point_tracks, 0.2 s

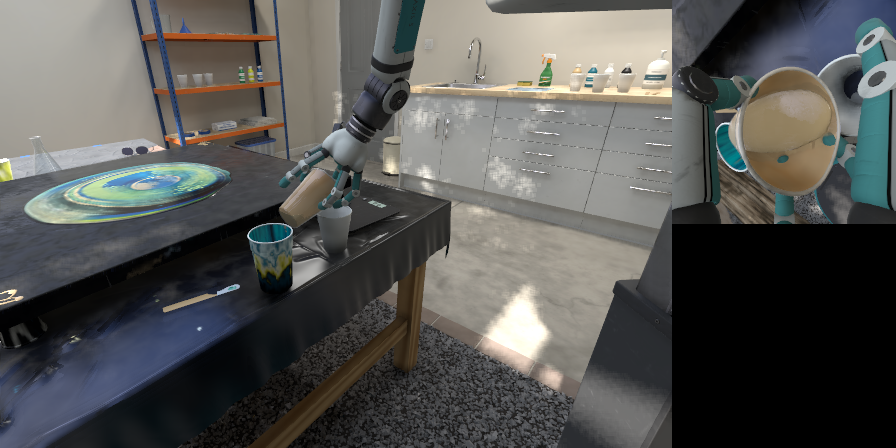R -38 -72 779, -54 73 42, 66 68 -33, 80, tips 0 -48 146, 89 -29 145, 28 39 146, -28 40 146, -89 -29 145. Camera 433, -3 -90 -43
0: (347.9, 146.0, 0.729)
1: (303.7, 176.2, 0.795)
2: (332.5, 205.3, 0.762)
3: (0.000, -0.048, 0.146)
4: (0.089, -0.029, 0.145)
5: (0.028, 0.039, 0.146)
6: (-0.028, 0.040, 0.146)
7: (-0.089, -0.029, 0.145)

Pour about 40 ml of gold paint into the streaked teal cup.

0: (349.8, 146.0, 0.733)
1: (306.7, 177.8, 0.794)
2: (330.6, 202.6, 0.764)
3: (0.000, -0.023, 0.139)
4: (0.089, -0.029, 0.146)
5: (0.014, 0.020, 0.139)
6: (-0.015, 0.020, 0.140)
